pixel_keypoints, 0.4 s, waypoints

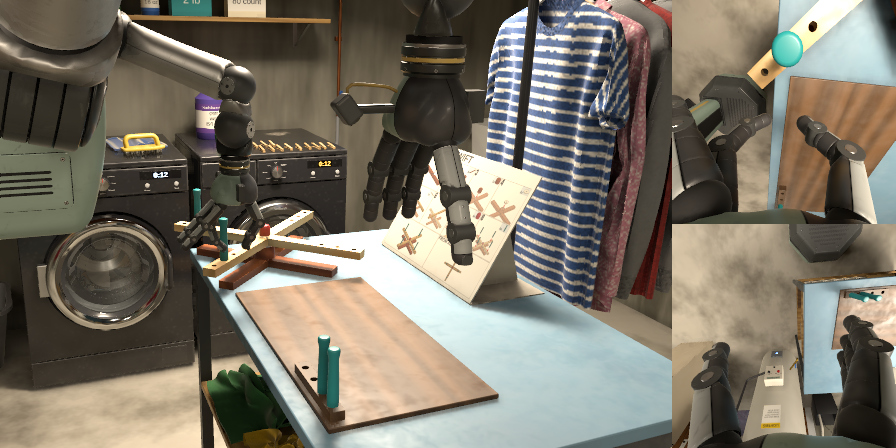R 86 0 698, -2 96 29, -37 -28 89, 126, tips 0 -75 145, 23 74 147, 0 74 147, -23 74 147. L -205 38 1413, -5 95 30, 92 -8 39, 29, tips 0 24 145, 23 -103 129, 0 -22 146, -23 -103 129. Base. Camera 580, 2 -96 -29

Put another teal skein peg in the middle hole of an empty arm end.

R593319499 L424465400438557404409561401t500500500i500500500m500499500r500500500 B500500500
